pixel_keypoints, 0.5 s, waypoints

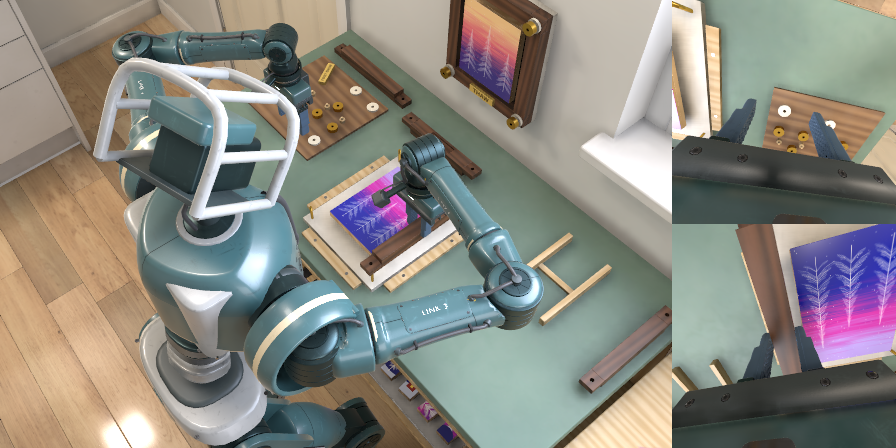R 164 1 1425, 6 58 81, -61 -62 49, 29. L -93 -229 1579, 7 59 80, -61 -61 51, 70. Base. Camera 1261, -7 -59 -81

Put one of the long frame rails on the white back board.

R585447507589512508576493505 L450281500 B500500500
